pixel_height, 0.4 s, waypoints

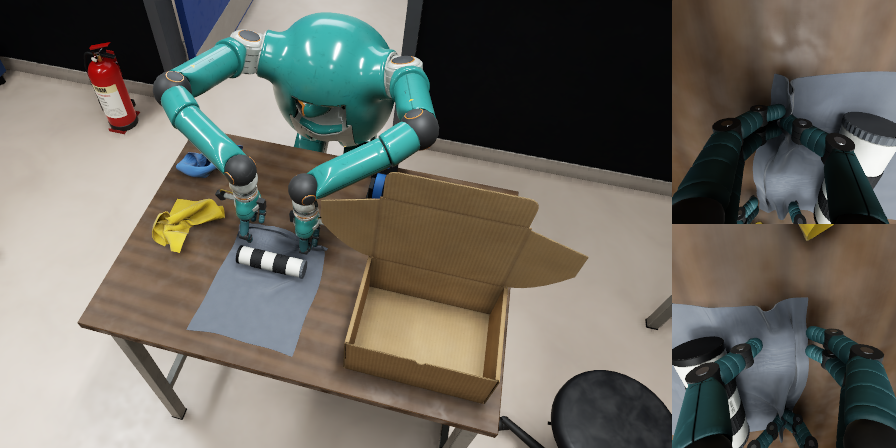R -211 1159 847, 0 100 3, 24 -3 97, 48, tips 0 -33 145, 12 32 146, -12 32 146. L -63 1170 800, 1 100 3, -25 3 -97, 0, tips 0 4 143, 12 -6 144, -12 -8 144. Base. Camera 1184, 1 80 60, 100 -1 0

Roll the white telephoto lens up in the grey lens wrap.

R252232011500500500501t500499500i500500500m500500500 L308245011500500500500t500482489i500514493m500516493 B500500500
